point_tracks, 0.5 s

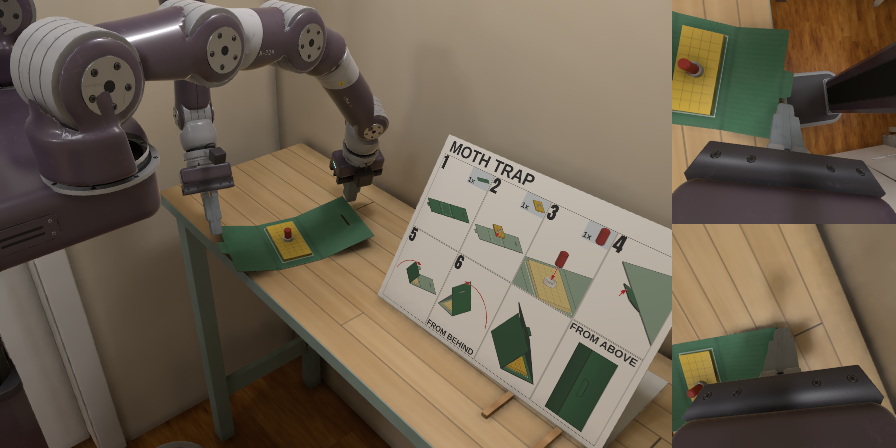R 30 -65 1276, -12 57 81, 93 -23 30, 0. L -233 9 1178, 18 98 7, -93 19 -32, 0. Base. Camera 695, -1 -83 -55
0: (357.7, 154.6, 1.178)
1: (344.7, 193.3, 1.273)
2: (353.4, 191.3, 1.279)
10: (203.0, 166.3, 1.171)
11: (209.6, 228.4, 1.175)
12: (219.9, 226.4, 1.182)
base: (0.000, 0.000, 0.000)

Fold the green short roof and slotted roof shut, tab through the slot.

0: (360.0, 162.0, 1.189)
1: (347.0, 199.7, 1.284)
2: (355.8, 197.7, 1.290)
10: (195.9, 184.3, 1.142)
11: (204.1, 247.7, 1.148)
12: (214.6, 245.4, 1.154)
